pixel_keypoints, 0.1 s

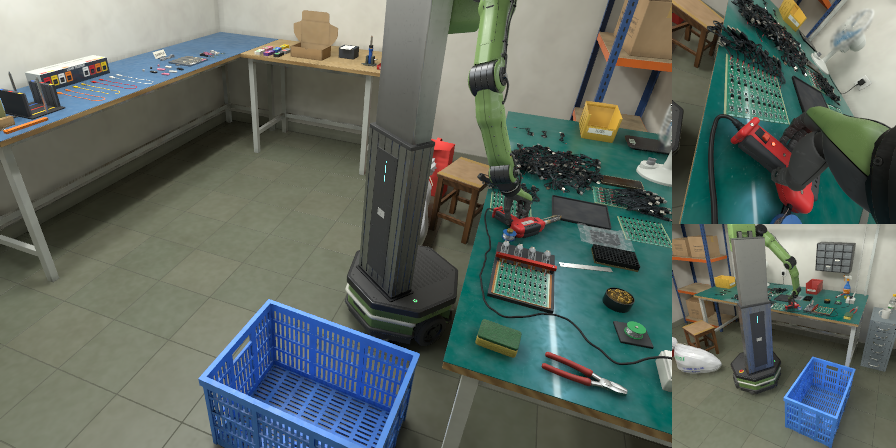R 602 -14 1555, 5 90 43, 83 -27 48, 41, tips 15 24 124, 22 81 125, 5 80 125, -10 38 58. Base. Camera 1594, 4 -84 -54

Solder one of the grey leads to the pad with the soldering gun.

R679444500670496503680490498t502530489i499483497m500484496r500500500 B500500500
